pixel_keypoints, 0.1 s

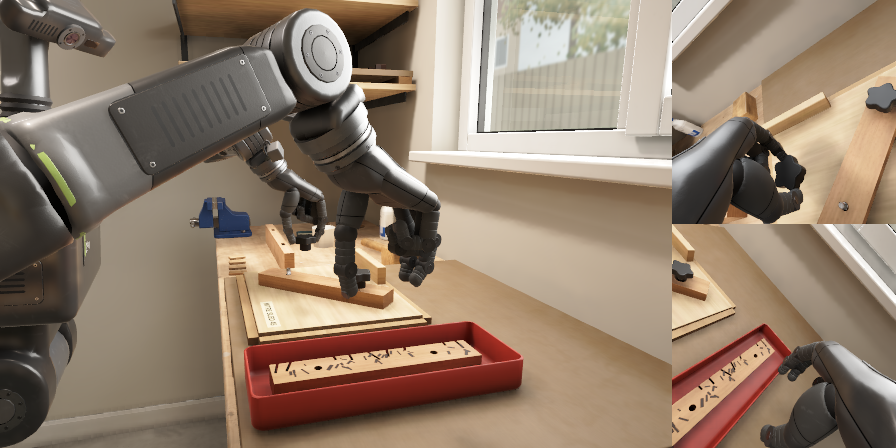R 47 54 460, 0 98 19, 85 -10 52, 63, tips 15 8 124, 24 85 126, 6 85 125, -10 40 66, -21 39 59. L -62 25 891, 0 98 18, -89 8 -44, 22, tips 15 -21 124, 15 -71 125, 6 -44 64, -10 -41 57, -22 -40 52. Base. Camera 332, 0 -98 -18

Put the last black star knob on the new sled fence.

R547401500509588497576567503t500500500i500500500m500500500r500500499l500500500 L461424477456519478468517477t501485497i502514496m500499498r500500499l500500500 B500500500
